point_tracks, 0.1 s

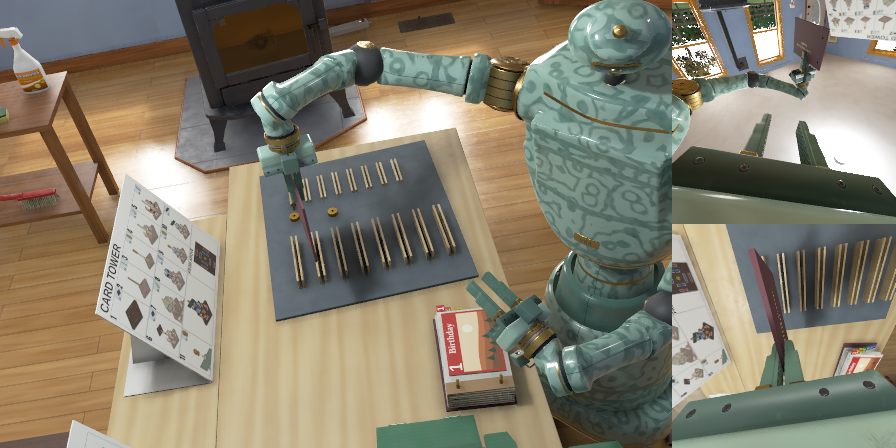R -81 -61 1566, 18 80 57, 96 -27 9, 5. L 262 108 1354, -63 -67 39, -72 32 -61, 36. Base. Camera 1257, -16 -72 -67
0: (283.6, 144.2, 1.498)
1: (290.4, 195.5, 1.565)
2: (301.7, 192.3, 1.568)
10: (529.0, 331.7, 1.307)
11: (471.0, 288.9, 1.337)
12: (489.7, 277.5, 1.371)
base: (0.000, 0.000, 0.000)

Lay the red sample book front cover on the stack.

0: (302.9, 145.4, 1.485)
1: (313.1, 200.8, 1.535)
2: (322.3, 197.6, 1.538)
10: (529.1, 331.9, 1.307)
11: (471.0, 289.1, 1.337)
12: (489.7, 277.7, 1.371)
